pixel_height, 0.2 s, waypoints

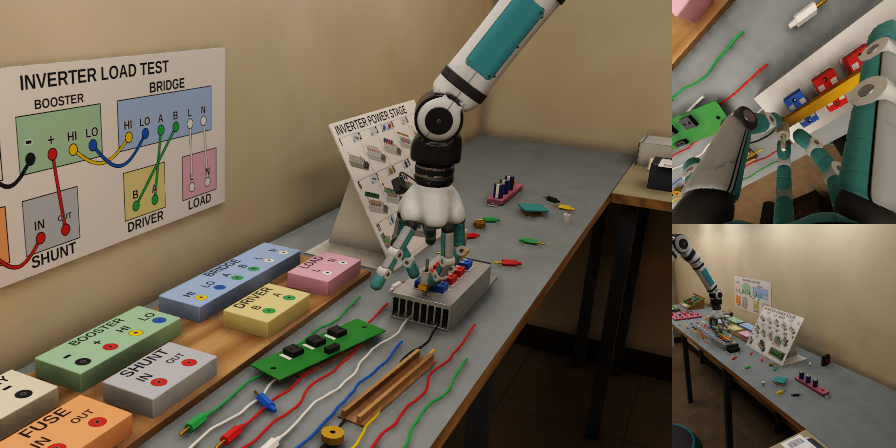R 165 437 1145, 2 100 2, 89 0 -46, 23, tips 0 -20 147, 112 -37 130, 12 16 147, -12 16 146, -113 -37 129. Base. Camera 523, 1 30 95, 100 -5 0

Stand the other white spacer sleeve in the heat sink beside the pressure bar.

R426265096500500500504t500497500i500500500m501502500r498502501l500500500 B500500500
